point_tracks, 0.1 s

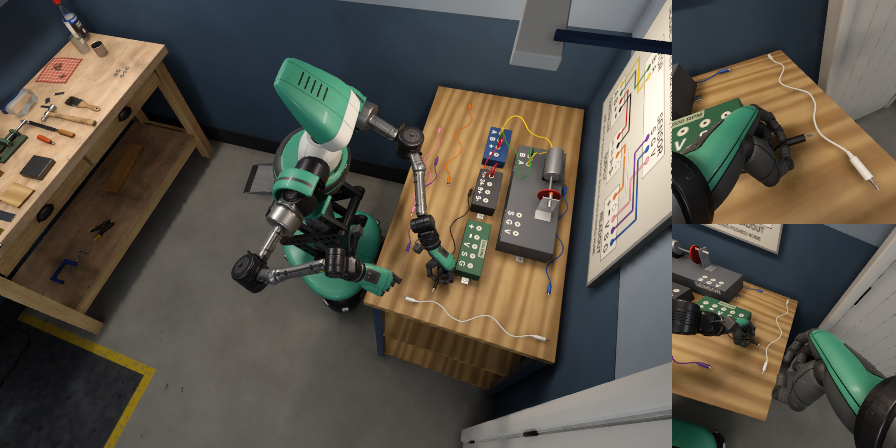R 142 154 1188, 23 17 96, 90 33 -28, 9, tips 18 30 106, 18 64 108, 7 43 74, -10 40 66, -22 39 59. L 349 199 1382, -11 81 58, -90 -33 29, 0, tips 18 -36 106, 19 -56 108, 6 -44 68, -10 -40 60, -21 -40 55. Base. Camera 1347, -11 -49 -86
0: (377.9, 273.0, 1.073)
1: (378.5, 273.4, 1.192)
2: (387.6, 276.9, 1.184)
3: (0.018, 0.030, 0.106)
4: (0.018, 0.064, 0.108)
5: (0.007, 0.043, 0.074)
6: (-0.010, 0.040, 0.066)
7: (-0.022, 0.039, 0.059)
10: (445.9, 254.2, 1.313)
11: (433.7, 279.7, 1.385)
12: (439.4, 281.9, 1.379)
13: (0.018, -0.036, 0.106)
14: (0.019, -0.056, 0.108)
15: (0.006, -0.044, 0.068)
16: (-0.010, -0.040, 0.060)
17: (-0.021, -0.040, 0.055)
base: (0.000, 0.000, 0.000)

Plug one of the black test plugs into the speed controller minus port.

0: (377.9, 272.9, 1.073)
1: (378.5, 273.4, 1.192)
2: (387.6, 276.9, 1.184)
4: (0.018, 0.064, 0.107)
7: (-0.021, 0.039, 0.059)
10: (446.7, 250.9, 1.292)
11: (434.2, 277.0, 1.364)
12: (440.1, 279.2, 1.359)
13: (0.018, -0.039, 0.105)
14: (0.019, -0.053, 0.107)
15: (0.006, -0.044, 0.065)
16: (-0.010, -0.040, 0.059)
17: (-0.021, -0.041, 0.053)
